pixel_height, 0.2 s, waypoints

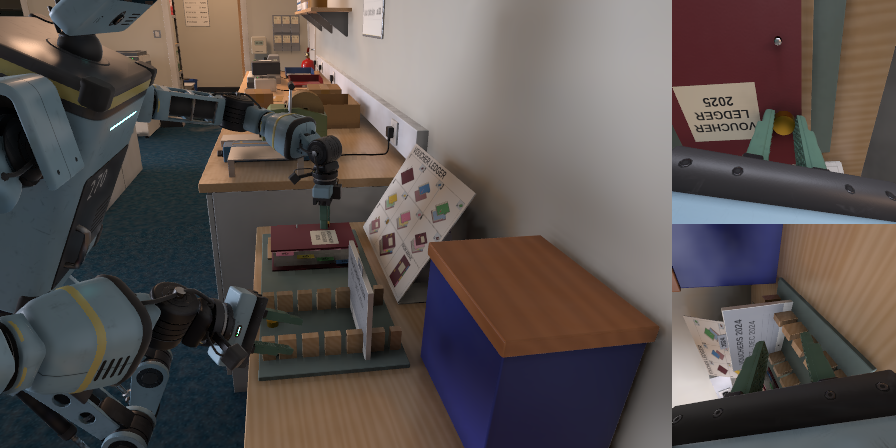R -74 476 608, 76 49 43, -31 85 -43, 40. L -26 519 1163, 0 100 0, 16 0 99, 23. Base. Camera 591, 0 41 91, 100 -1 0

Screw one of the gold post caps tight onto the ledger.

R289334115500499500500 L324222071500495500511 B500500500
